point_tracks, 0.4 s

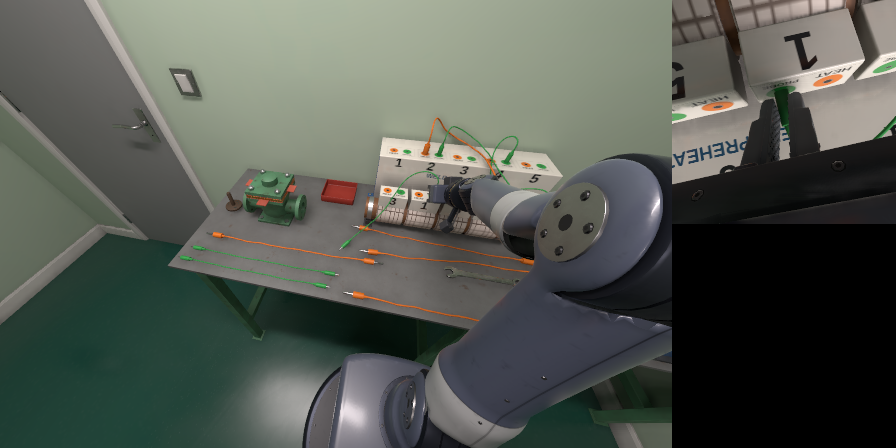R 304 -91 680, 2 -15 99, -100 -3 2, 11. Base. Head 12 48. Camera 1452, 0 -67 -74
0: (455.3, 193.7, 0.561)
1: (440.2, 193.1, 0.680)
2: (430.0, 192.8, 0.680)
base: (0.000, 0.000, 0.000)
head: (0.209, 0.838)

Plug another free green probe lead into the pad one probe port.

0: (456.3, 194.4, 0.556)
1: (442.6, 193.4, 0.674)
2: (429.0, 193.0, 0.675)
